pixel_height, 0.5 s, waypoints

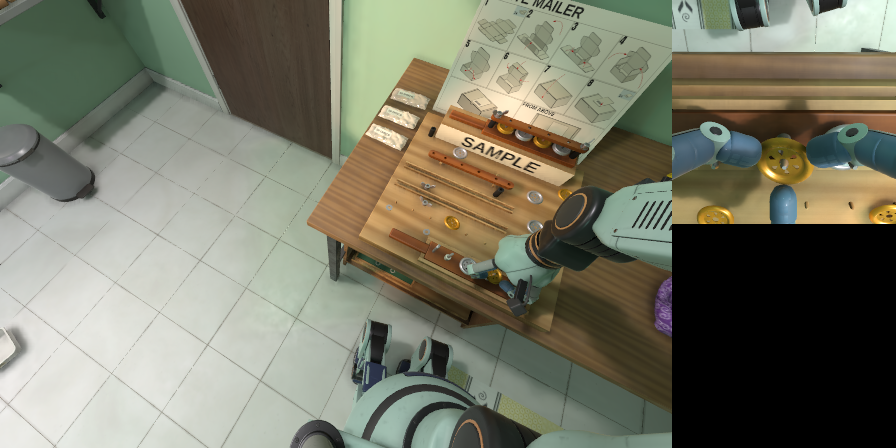R 320 551 133, 0 100 0, -52 0 86, 33, tips 0 -24 132, 21 12 132, -22 12 132. Base. Camera 615, 0 91 41, 100 0 0

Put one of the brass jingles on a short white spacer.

R489275052500500500485t500501499i499499500m502498499 B500500500
